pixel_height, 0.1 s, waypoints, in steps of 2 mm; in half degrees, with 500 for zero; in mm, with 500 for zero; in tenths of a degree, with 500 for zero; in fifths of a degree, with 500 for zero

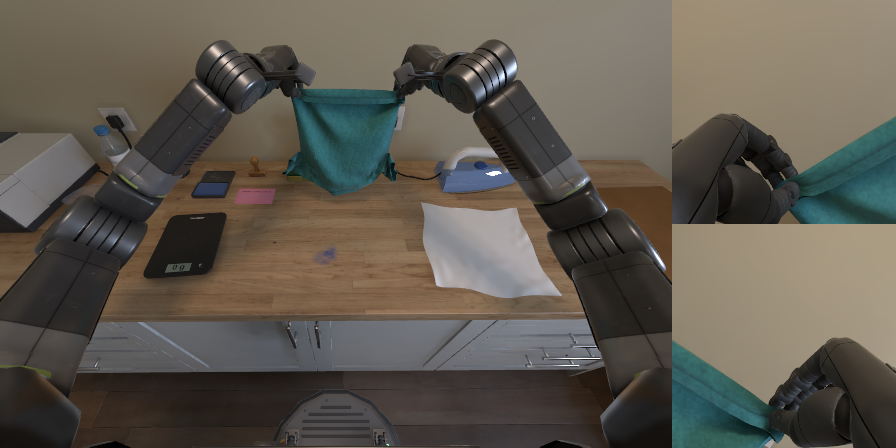R 141 213 589, -20 78 59, -8 -62 78, 0, tips 13 40 125, 20 53 126, 3 52 126, -13 47 122, -28 49 109. L -87 214 589, 20 78 59, -7 62 -78, 0, tips 17 -43 122, 21 -58 125, 4 -56 124, -12 -53 122, -28 -54 109. Base. Head 0 48. Camera 1481, 0 74 67, 100 0 0

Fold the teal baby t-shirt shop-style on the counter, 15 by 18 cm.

R399089634498500500500t504524490i500485494m501494497r500500500l500500500 L296090633498500500500t501487495i499509496m499503499r500499500l500499500 B499500500 E499499
